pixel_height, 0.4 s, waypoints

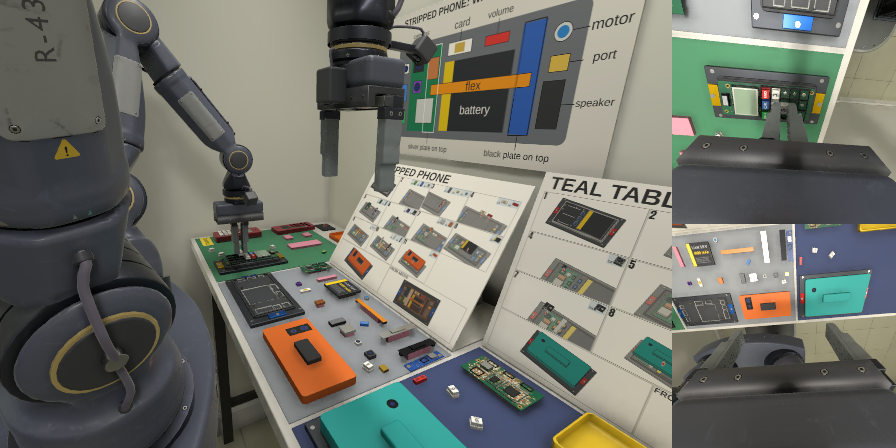R 23 53 413, 0 100 0, 50 0 -87, 110. L -234 301 809, 0 100 0, -87 0 -49, 8. Base. Camera 348, 1 28 96, 100 -3 0

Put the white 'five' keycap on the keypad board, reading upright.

R353172295500500500500 L239249042500500500497 B500500500
